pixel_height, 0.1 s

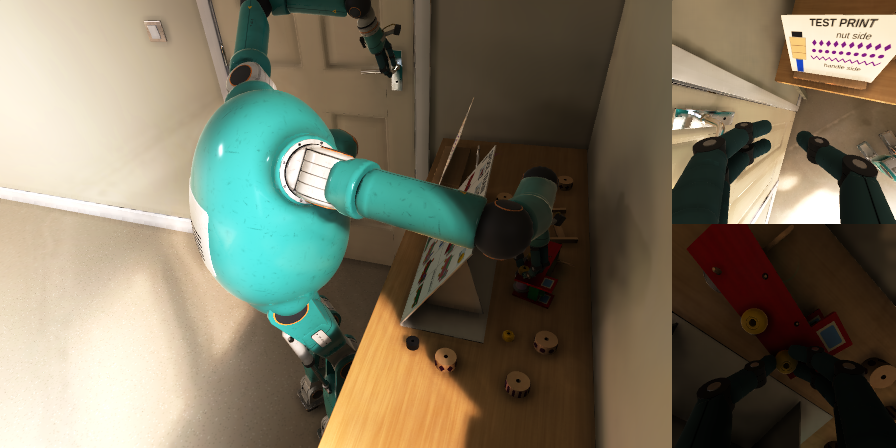R 359 832 817, 0 100 -3, 37 -3 -93, 14, tips 0 -16 145, 12 13 146, -12 17 146. L 104 566 1465, 35 90 25, -14 32 -94, 27, tips 0 22 146, 12 -22 146, -12 -22 146. Base. Camera 907, -7 62 78, 99 11 0

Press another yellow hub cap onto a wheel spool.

R524266074500500500504t500498500i500503500m500503500 L388067341500500500501t500500500i500500500m500500500 B500500500
